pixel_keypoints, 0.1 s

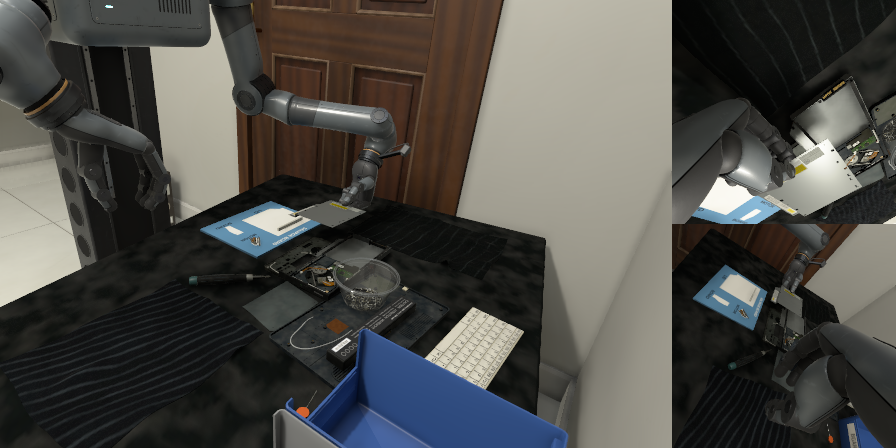R -298 -37 574, -6 90 44, 75 -25 62, 27, tips 17 25 124, 26 69 125, 6 69 125, -15 69 121. L 26 -45 960, -56 45 -69, -1 -84 -54, 0, tips 15 -41 123, 24 -51 125, 6 -52 123, -13 -42 57. Base. Camera 960, 7 -90 -44

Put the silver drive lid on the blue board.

R276332500271465498310454502t500500500i500500500m500500500r500500500 L523437516497460517497470517t508463479i498523488m500516490r500501500 B500500500
